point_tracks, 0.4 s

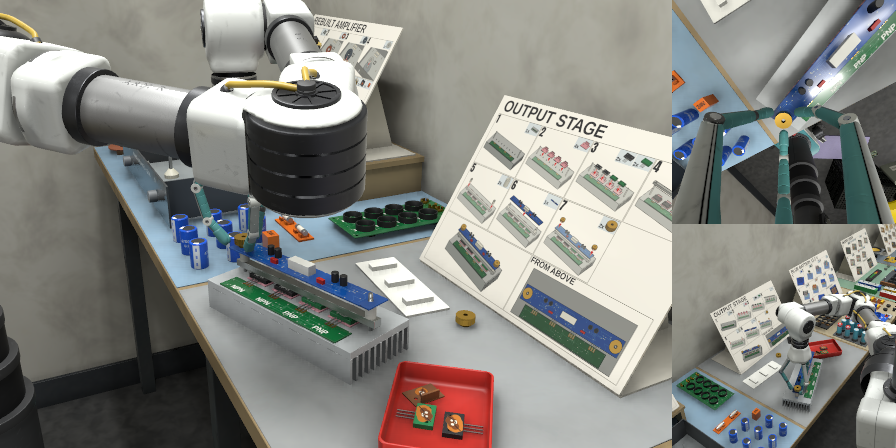R -134 19 961, 0 93 37, -58 30 -76, 36, tips 0 -25 199, 21 12 200, -21 12 200. Base. Camera 1246, 0 -93 -36
0: (237.5, 155.4, 0.917)
1: (255.2, 230.1, 0.983)
2: (228.4, 242.5, 0.940)
3: (0.000, -0.025, 0.199)
4: (0.021, 0.012, 0.200)
5: (-0.021, 0.012, 0.200)
base: (0.000, 0.000, 0.000)

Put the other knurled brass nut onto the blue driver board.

0: (268.5, 138.8, 0.897)
1: (281.8, 215.8, 0.965)
2: (261.0, 229.0, 0.917)
3: (0.000, -0.026, 0.199)
5: (-0.022, 0.012, 0.200)
